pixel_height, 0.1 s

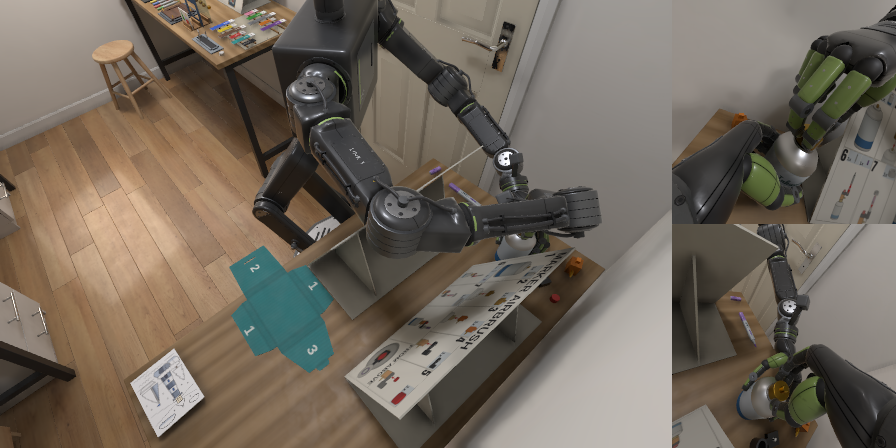R 361 680 469, -1 100 1, 33 -1 94, 25, tips 15 25 124, 24 64 125, 7 65 126, -10 40 66, -22 40 59. L 361 757 467, -53 42 -74, -81 0 58, 59, tips 16 -10 124, 21 -83 125, 4 -85 126, -13 -84 121, -28 -80 109. Base. Camera 825, -7 80 60, 100 9 0

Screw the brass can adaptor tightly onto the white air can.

R526226145499534500485t500503499i499499499m500499500r500500500l500500500 L515245068500500500485t501478498i500511499m500506499r500503500l500500500 B500500500
